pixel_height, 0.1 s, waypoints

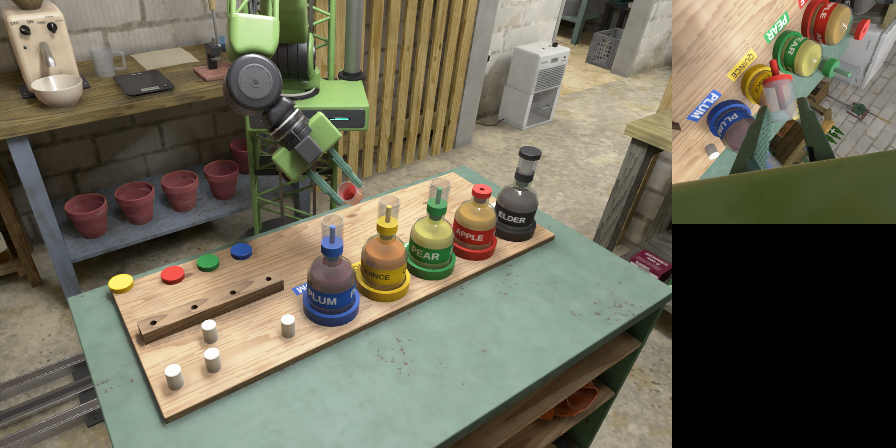R 36 468 755, 68 71 -18, 73 -62 30, 34. Base. Camera 638, 1 58 82, 100 -2 0

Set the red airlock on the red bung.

R388168193468481500467 B500500500
